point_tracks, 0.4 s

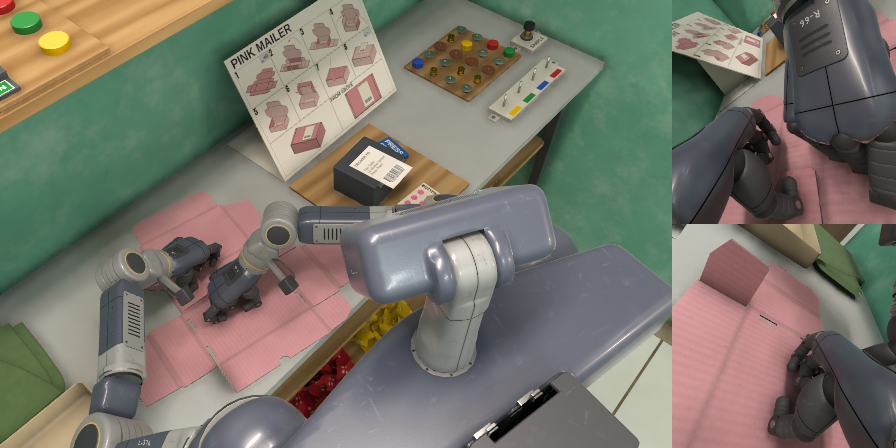R -195 180 1301, 0 63 78, -90 33 -27, 18, tips 15 24 104, 17 71 105, 6 44 73, -10 41 65, -21 39 58. L -264 107 1338, 11 50 86, -54 75 -37, 26, tips 16 -19 107, 16 -76 108, 6 -44 75, -10 -40 66, -21 -39 59. Base. Camera 1117, -1 -63 -78
0: (227.4, 280.6, 1.207)
1: (244.5, 311.3, 1.306)
2: (226.0, 318.7, 1.295)
3: (0.015, 0.024, 0.104)
4: (0.017, 0.071, 0.105)
5: (0.006, 0.044, 0.073)
6: (-0.010, 0.041, 0.065)
7: (-0.021, 0.039, 0.058)
10: (185.7, 248.1, 1.235)
11: (196.5, 285.1, 1.329)
12: (210.6, 267.2, 1.347)
13: (0.016, -0.019, 0.107)
14: (0.016, -0.076, 0.108)
15: (0.006, -0.044, 0.075)
16: (-0.010, -0.040, 0.066)
17: (-0.021, -0.039, 0.059)
base: (0.000, 0.000, 0.000)

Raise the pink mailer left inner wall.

0: (229.8, 284.9, 1.220)
1: (248.4, 314.8, 1.319)
2: (227.3, 323.3, 1.307)
3: (0.017, 0.020, 0.106)
4: (0.016, 0.074, 0.107)
10: (153.7, 247.6, 1.161)
11: (167.3, 286.9, 1.255)
12: (182.5, 268.2, 1.273)
13: (0.017, -0.018, 0.106)
15: (0.006, -0.043, 0.074)
17: (-0.021, -0.040, 0.059)
